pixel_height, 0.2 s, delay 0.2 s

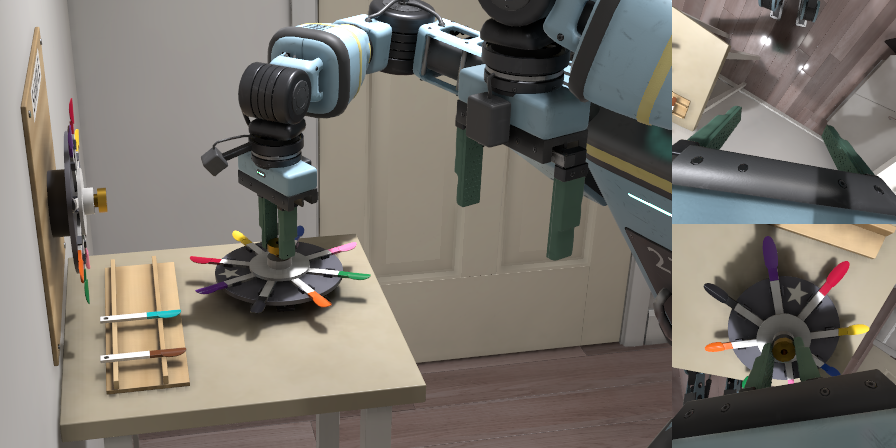R -74 666 1299, 0 100 0, -62 0 78, 28. L 152 413 857, 0 100 0, 53 0 -85, 110. Base. Camera 735, 0 44 90, 100 0 0

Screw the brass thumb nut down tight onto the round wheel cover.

R277243068500592500491 L511215322 B500500500
